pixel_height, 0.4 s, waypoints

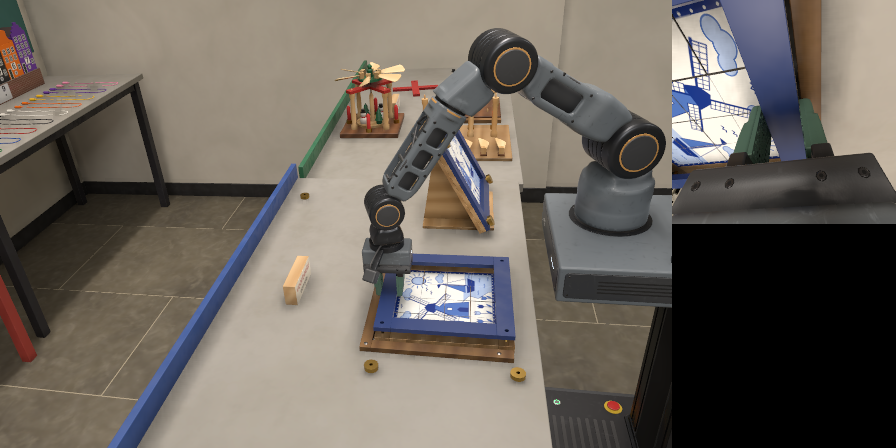R 49 729 989, 2 100 0, -98 2 20, 32. Base. Camera 775, -4 50 87, 100 9 0

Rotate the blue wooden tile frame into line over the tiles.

R389287041500500500468 B500500500
